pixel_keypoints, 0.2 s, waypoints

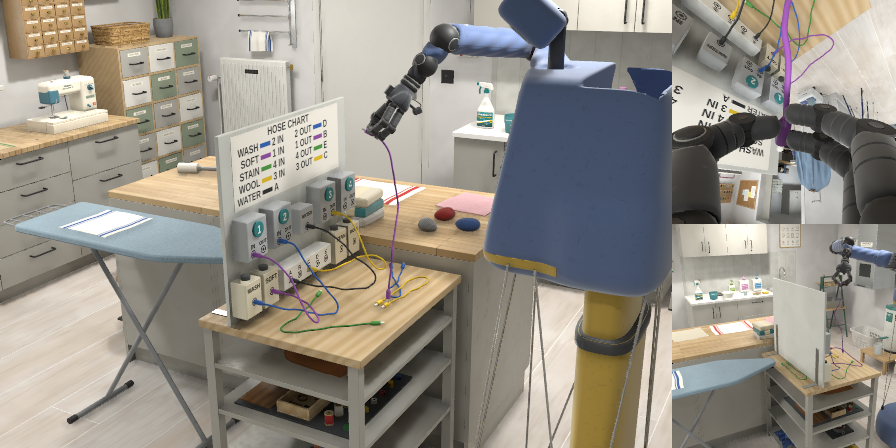R 109 -271 2528, -60 79 12, 22 32 -92, 4, tips 0 -15 159, 15 10 160, -15 14 160. Base. Camera 1134, -2 -95 -32

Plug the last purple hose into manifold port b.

R554324480528370479529372482t500509495i500493496m500492496 B500500500
